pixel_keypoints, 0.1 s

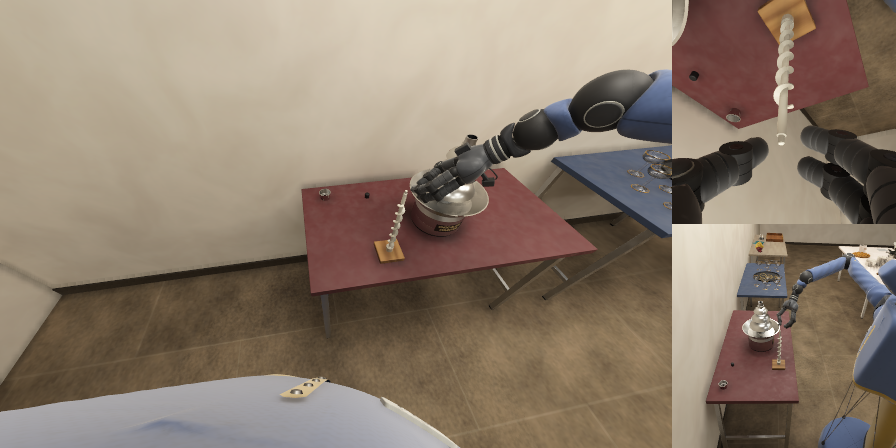R 250 -109 648, -59 31 74, -41 68 -61, 27, tips 0 -26 177, 15 24 178, -15 24 178. Base. Camera 768, 0 -67 -74

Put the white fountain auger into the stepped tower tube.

R627424528584437518581454510t500500500i500500500m500501500 B500500500
